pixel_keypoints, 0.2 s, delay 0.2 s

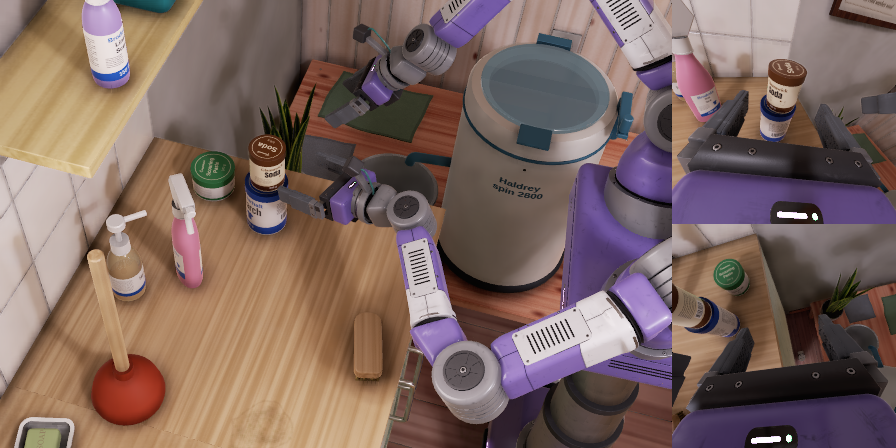R 14 -227 1720, -65 30 70, 33 -72 62, 92. L -54 -81 1594, -79 -32 52, 60 -60 53, 94. Camera 1358, 5 -63 -77

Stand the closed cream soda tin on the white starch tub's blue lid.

R550277500 L535466490499405491458463490
